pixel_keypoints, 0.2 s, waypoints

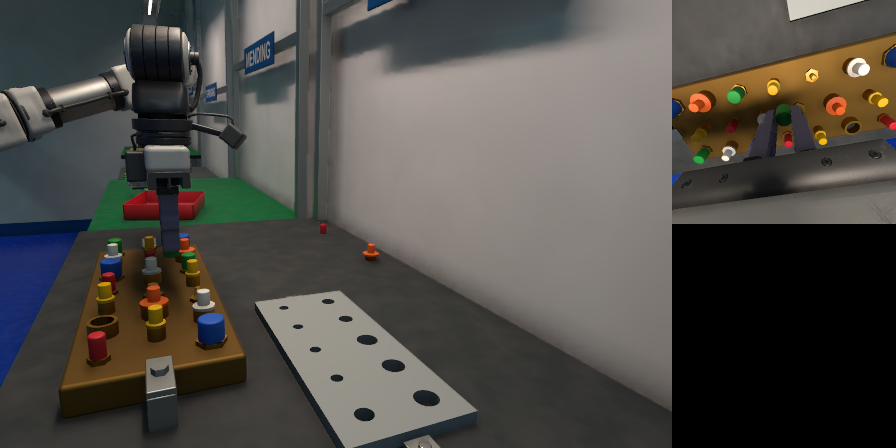R -215 20 568, -3 97 23, 41 22 -89, 19. Base. Camera 256, 3 -97 -23

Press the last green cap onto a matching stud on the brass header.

R313397466320538453320545481
